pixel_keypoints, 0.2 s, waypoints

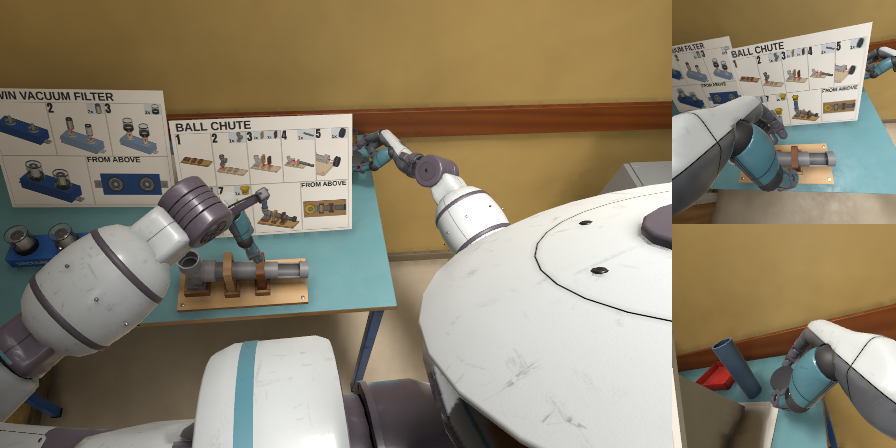R 56 -185 1285, -82 23 52, 4 -89 46, 28, tips 22 23 154, 22 87 155, 9 56 79. L -174 36 936, 30 61 73, 42 61 -67, 61, tips 21 -17 153, 30 -98 154, 5 -99 155. Base. Camera 1803, 5 -58 -81

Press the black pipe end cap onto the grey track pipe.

R564371470524400478523383469t501510498i501492499m500500500 L385468500420546498408506502t500500500i500500500m500500500 B500500500
